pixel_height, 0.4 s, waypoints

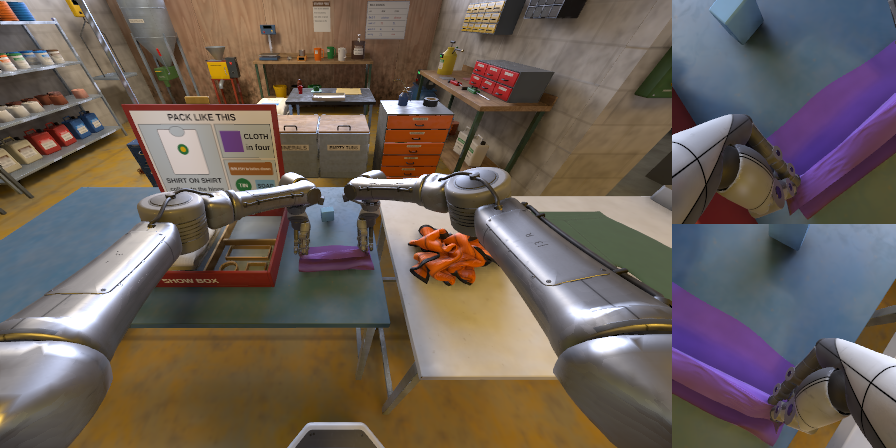R 99 603 535, -1 67 -75, 0 75 67, 0, tips 18 45 135, 27 56 136, 5 55 135, -12 52 131. L -114 604 521, 1 66 -75, 0 -75 -66, 0, tips 18 -46 132, 26 -52 135, 5 -51 135, -12 -51 131. Base. Head 0 42. Camera 650, 0 67 74, 100 0 0

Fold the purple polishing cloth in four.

R362247042497500500500t505540478i492476488m500490494r500501500 L303250043497501501500t504469483i493522489m501512493r500500500 B500500500
